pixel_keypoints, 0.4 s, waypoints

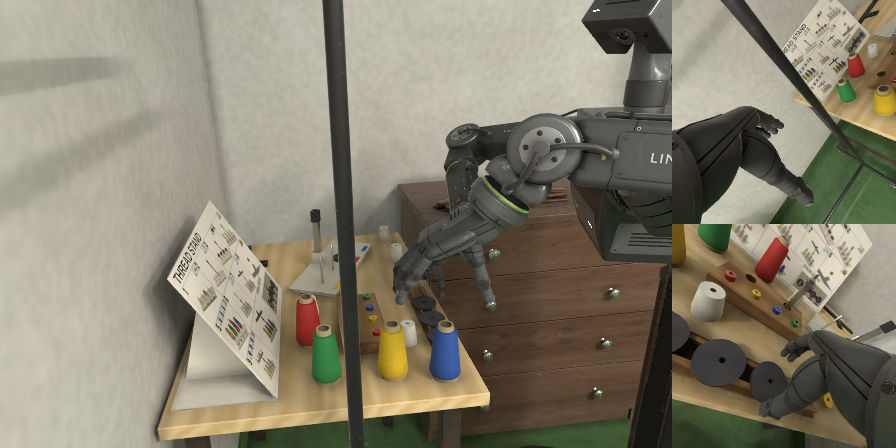R 206 162 1134, 5 93 35, -99 -1 17, 66, tips 13 0 105, 20 79 105, 5 79 105, -8 33 55, -18 33 50. L 131 81 580, 6 93 35, 97 3 -24, 81, tips 13 10 103, 18 -89 104, 3 -89 105, -11 -90 102, -24 -88 86. Base. Camera 605, -6 -93 -35

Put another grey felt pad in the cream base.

R586545506606615506566613507t500500500i500501500m500500500r500500500l500500500 L609458500 B500500500
